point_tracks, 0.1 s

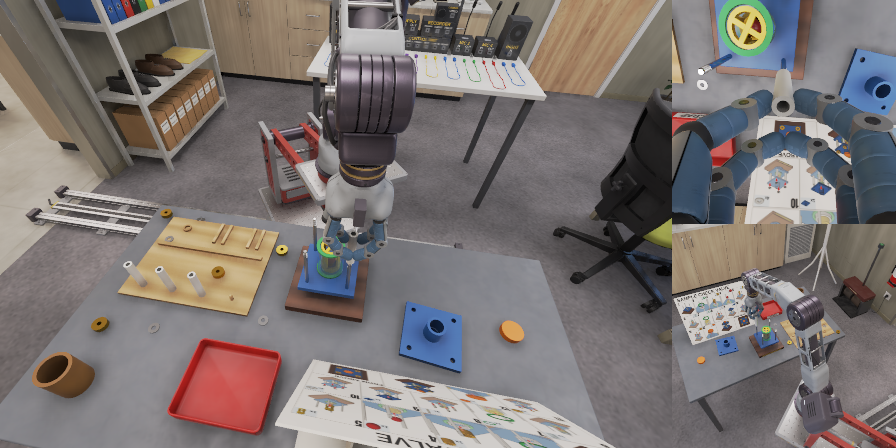R 28 35 500, -4 67 74, 100 7 -1, 11, tips 18 -14 146, 18 14 146, -18 7 144, -18 -6 144. Base. Camera 1422, 4 -68 -73
0: (358.9, 189.2, 0.412)
1: (342.6, 243.5, 0.501)
2: (361.5, 244.8, 0.500)
3: (0.018, -0.014, 0.146)
4: (0.018, 0.014, 0.146)
5: (-0.018, 0.007, 0.144)
6: (-0.018, -0.006, 0.144)
base: (0.000, 0.000, 0.000)

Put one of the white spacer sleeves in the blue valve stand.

0: (357.4, 201.1, 0.428)
1: (345.2, 251.8, 0.517)
2: (356.9, 252.6, 0.517)
3: (0.018, -0.007, 0.144)
4: (0.018, 0.005, 0.143)
5: (-0.018, 0.004, 0.143)
6: (-0.018, -0.004, 0.143)
